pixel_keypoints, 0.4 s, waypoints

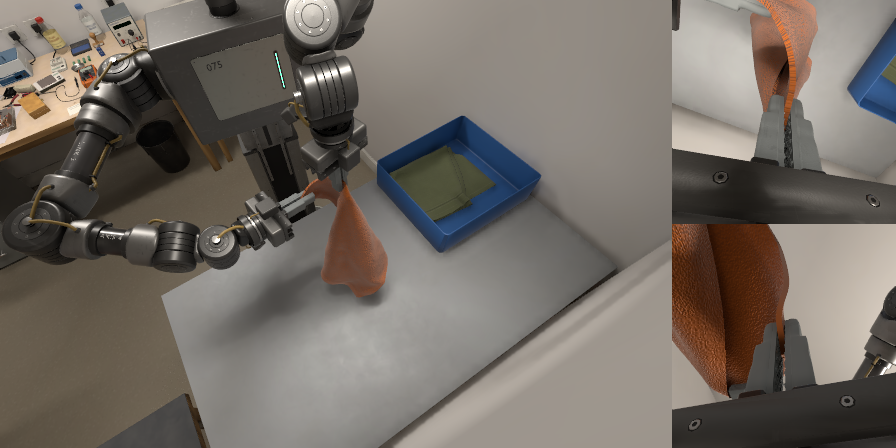R -62 -59 728, 79 -50 36, -62 -64 46, 4. L 7 -79 645, 9 52 85, 72 -62 31, 3. Camera 996, -9 -53 -85

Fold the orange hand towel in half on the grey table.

R423500500473462502469454498 L495367500510428504494446496
